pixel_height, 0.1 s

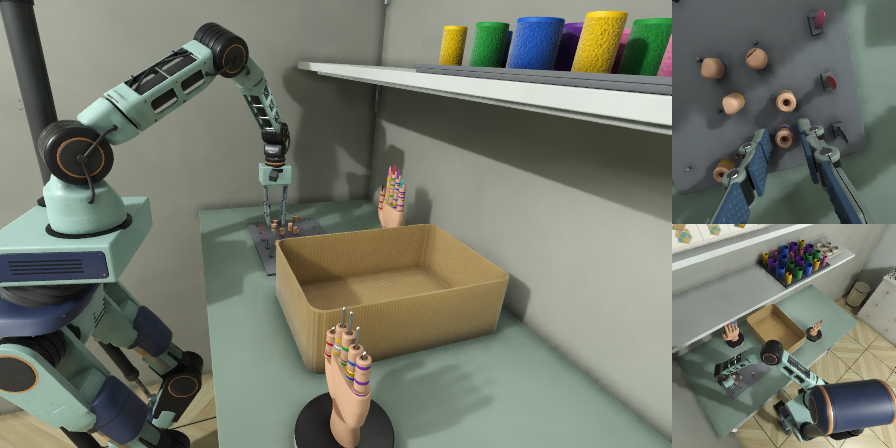R -174 494 1190, 0 100 -1, -94 0 -34, 32. Base. Camera 531, 2 39 92, 100 -6 0

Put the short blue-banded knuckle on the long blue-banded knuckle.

R274217037500500500468
